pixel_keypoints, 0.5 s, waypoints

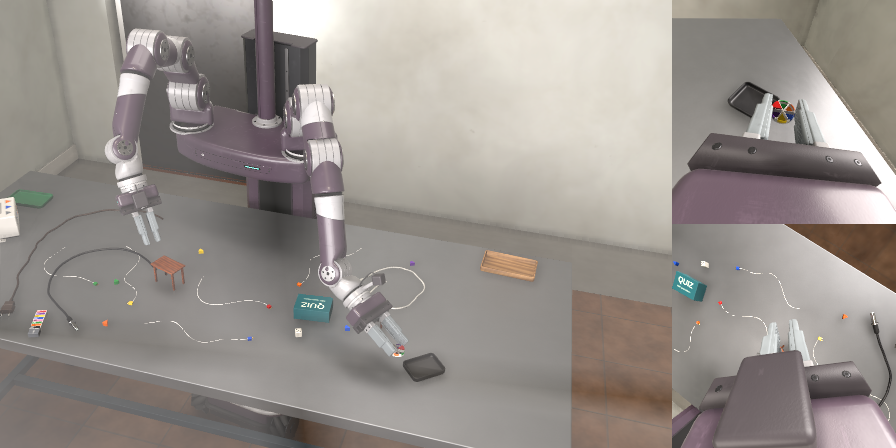R -446 35 1732, 29 95 13, -88 32 -35, 16. L 137 276 1634, 62 73 -27, -70 36 -62, 33. Base. Camera 1181, 2 -84 -53

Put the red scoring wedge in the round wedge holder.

R300449500 L557632514584697516595684512
